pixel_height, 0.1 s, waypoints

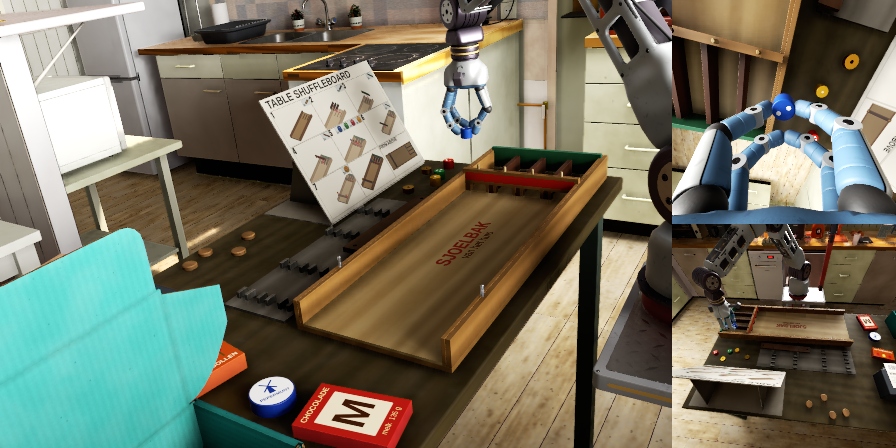R 248 403 1422, 0 100 0, -94 0 35, 20, tips 19 -18 146, 18 18 147, -18 6 142, -18 -6 142. Base. Camera 543, -5 39 92, 99 12 0

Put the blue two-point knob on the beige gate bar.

R474128141499553499486t500514495i500479492m500494497r500506497 B500500500
